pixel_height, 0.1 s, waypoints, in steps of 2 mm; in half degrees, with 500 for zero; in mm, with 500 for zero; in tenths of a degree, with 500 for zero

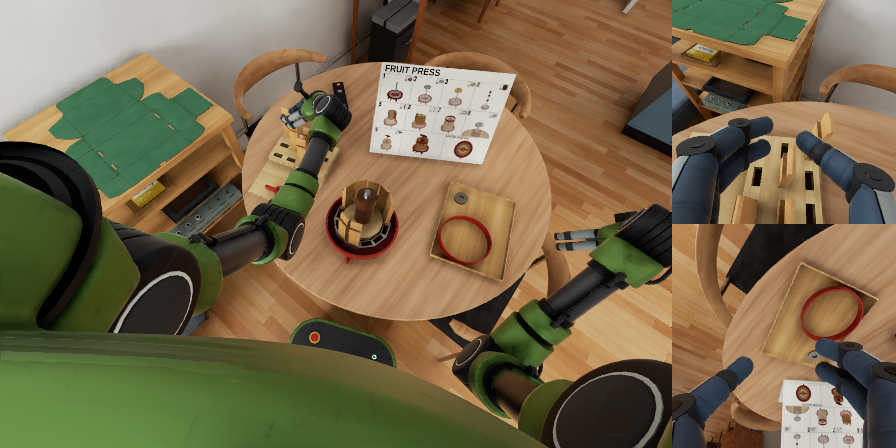R 552 619 250, -3 95 32, -100 0 -9, 55, tips 0 -36 145, 12 36 147, -12 35 147. L -148 684 701, -75 59 31, 39 1 92, 21, tips 0 19 146, 12 -18 146, -12 -19 146. Base. Camera 1619, 0 91 42, 100 0 0

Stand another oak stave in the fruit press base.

R576239500500499500501t500499500i500500499m500500499 L291117457500501499499t500500500i500500500m500500500 B500501501
